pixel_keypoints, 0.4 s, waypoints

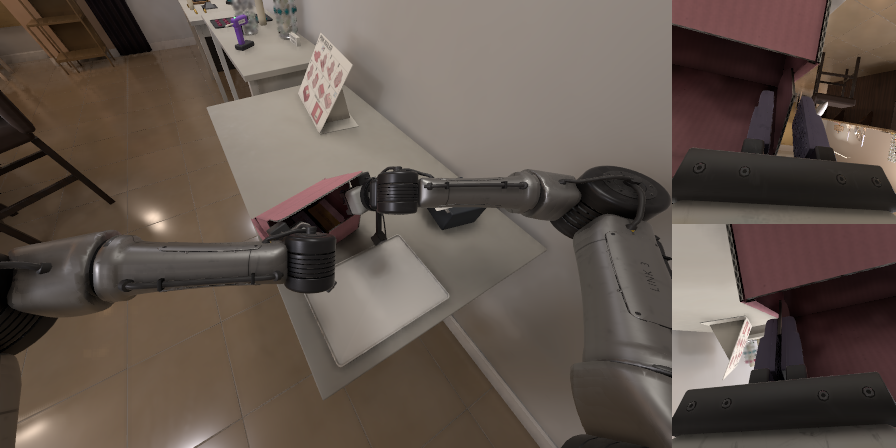R 31 -69 562, -47 -8 88, -80 45 -38, 2. L -117 37 469, -47 -8 88, -75 57 -34, 22. Base. Head -22 55. Camera 533, 0 -58 -82

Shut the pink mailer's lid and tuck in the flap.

R541455501514456498509459503 L450565367424551397443530400 B500500500
